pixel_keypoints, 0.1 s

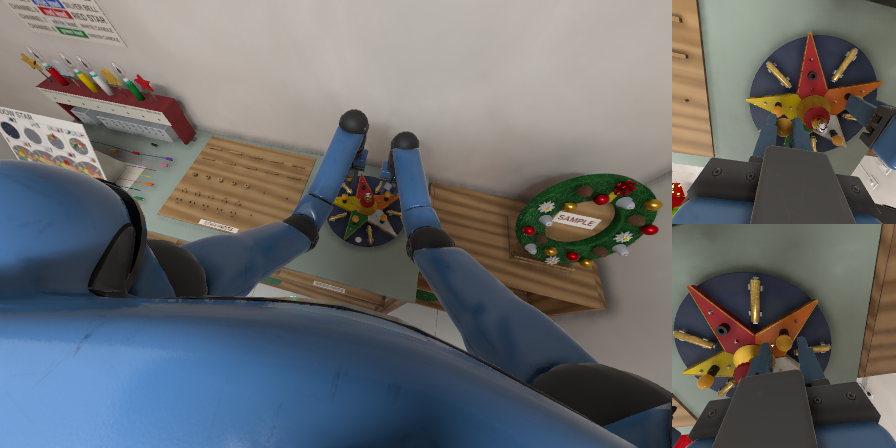R 199 -125 875, 0 46 89, 96 23 -12, 37. L 49 -163 818, 1 43 90, 97 23 -12, 22. Base. Camera 811, 0 -45 -89

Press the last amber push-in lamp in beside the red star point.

R563408464547439469562445468 L517391501517429503512427500 B500500500
